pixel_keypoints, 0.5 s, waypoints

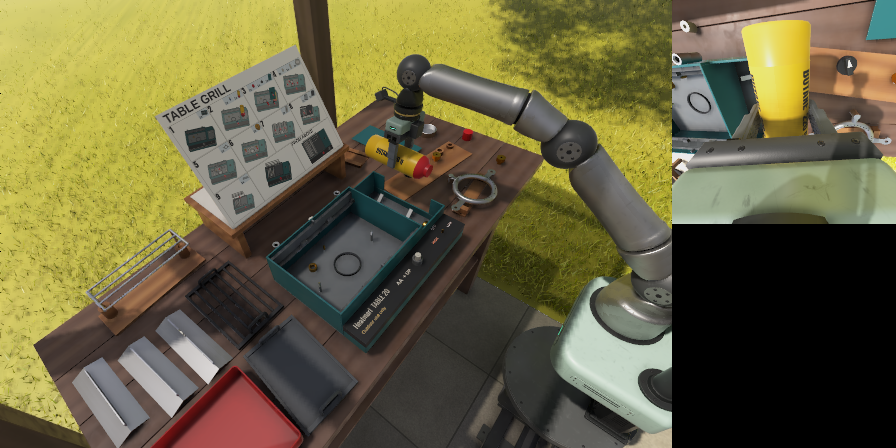R 171 -179 966, -3 74 67, 66 -49 57, 64. Base. Camera 775, -7 -66 -75

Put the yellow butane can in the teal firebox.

R562376445548447457564427450 B500500500
